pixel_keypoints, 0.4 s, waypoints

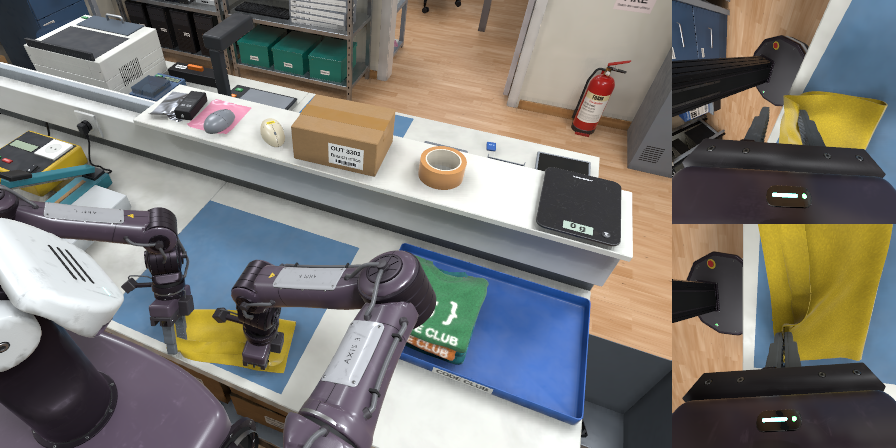R -163 305 1033, -8 69 72, 18 -70 69, 2. L -361 269 1051, 3 95 31, 11 -31 95, 41. Base. Camera 975, -1 -70 -72

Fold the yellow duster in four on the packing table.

R425660500425706502428697498 L332605491345665491334688491 B500500500
